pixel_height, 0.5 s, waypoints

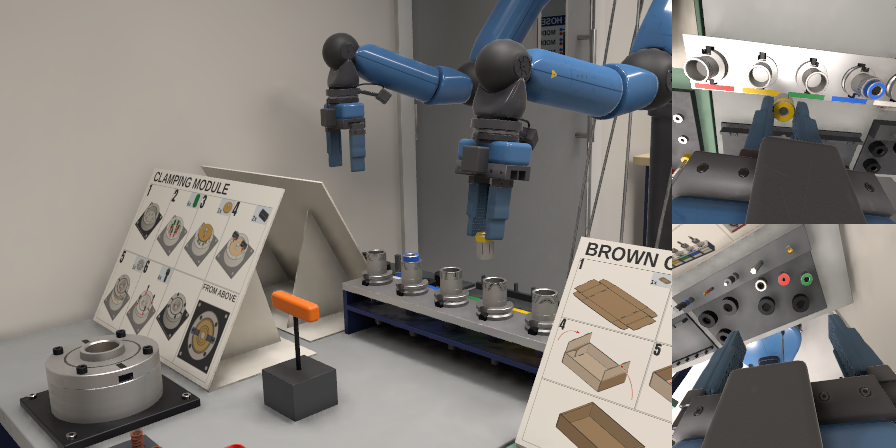R 12 187 1491, 0 100 0, -43 0 90, 94. L 198 227 992, -13 99 -8, -57 0 82, 24. Base. Camera 427, -1 21 98, 100 5 0

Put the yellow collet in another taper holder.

R345162240 L495239194498491502476
